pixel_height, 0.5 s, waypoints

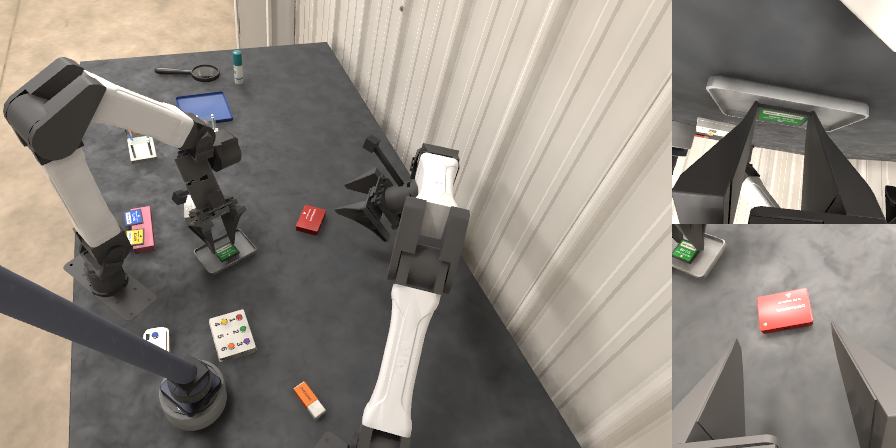R 78 700 724, -74 64 22, 27 -2 96, 75. L -172 782 649, 41 76 -50, 77 0 63, 42. Camera 800, 6 73 68, 100 -8 0

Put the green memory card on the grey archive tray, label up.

R344196099500500500499 L221242020501500500515
